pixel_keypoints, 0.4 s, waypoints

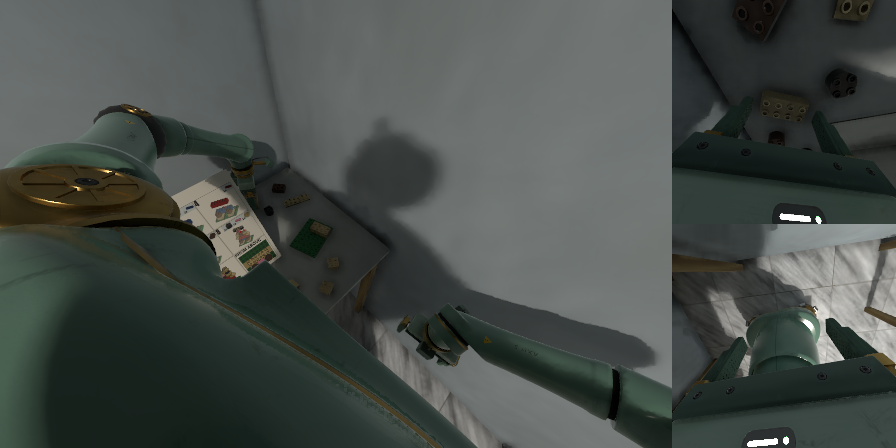R 227 323 604, 0 58 81, 77 52 -37, 110. L -306 -96 820, -8 60 79, 29 78 -56, 83. Base. Head 40 54. Camera 1404, 0 -58 -81

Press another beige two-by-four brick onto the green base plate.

R599665500 L409425514418478513416448512 B500500500 E500500
